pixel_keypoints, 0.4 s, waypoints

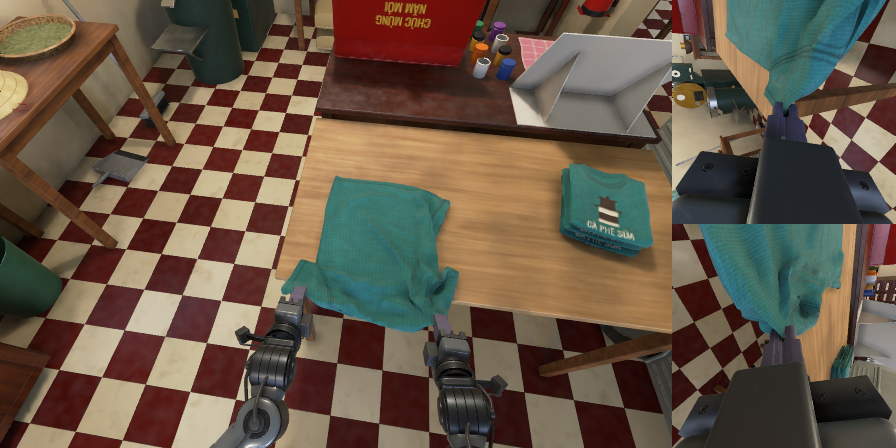R 230 217 707, 11 -43 90, 8 -90 -44, 5. L -84 162 742, 12 -43 90, -8 90 44, 4. Base. Head 8 58. Camera 1525, 0 -53 -85

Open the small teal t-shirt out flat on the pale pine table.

R614711499601653502604636499 L450658500463610502463594498 B499500500 E499500
